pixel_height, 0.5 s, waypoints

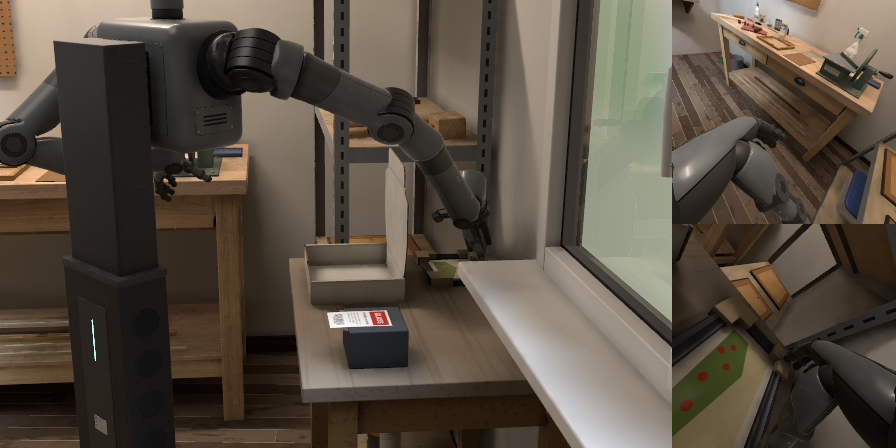R 347 661 2066, 32 95 0, 1 0 100, 96, tips 17 -17 120, 30 110 121, 6 111 123, -18 111 119. L -374 510 2193, 52 67 52, 84 -30 -46, 96, tips 17 13 122, 29 -106 123, 6 -107 125, -18 -107 121. Base. Camera 699, 0 27 96, 100 0 0

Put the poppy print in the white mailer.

R468250050500493500500t500500500i500499500m500500500r500500500 L188182188500500500500 B500500501
